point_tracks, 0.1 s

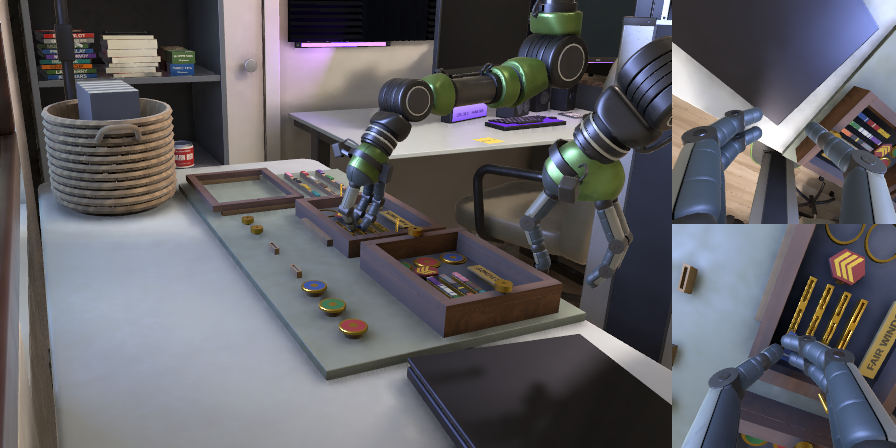R 37 -3 1196, -18 86 49, 63 -28 73, 1, tips 0 -9 145, 12 6 146, -12 11 147. L 284 50 803, -1 94 33, -81 -21 55, 47, tips 0 32 145, 12 -32 147, -12 -32 147. Base. Camera 1196, 2 -94 -33
0: (368.5, 161.6, 1.138)
1: (351.7, 222.8, 1.189)
2: (358.6, 219.7, 1.204)
3: (0.000, -0.009, 0.145)
4: (0.012, 0.006, 0.146)
5: (-0.012, 0.011, 0.147)
10: (582.7, 168.0, 0.763)
11: (542.0, 257.2, 0.821)
12: (597.0, 270.6, 0.784)
13: (0.000, 0.032, 0.145)
14: (0.012, -0.032, 0.147)
15: (-0.012, -0.032, 0.147)
base: (0.000, 0.000, 0.000)

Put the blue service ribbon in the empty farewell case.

0: (368.5, 163.8, 1.139)
1: (351.7, 224.7, 1.190)
2: (358.3, 221.6, 1.205)
3: (0.000, -0.007, 0.144)
5: (-0.012, 0.005, 0.145)
10: (582.6, 168.0, 0.763)
11: (541.8, 257.2, 0.821)
12: (597.0, 270.5, 0.784)
13: (0.000, 0.033, 0.145)
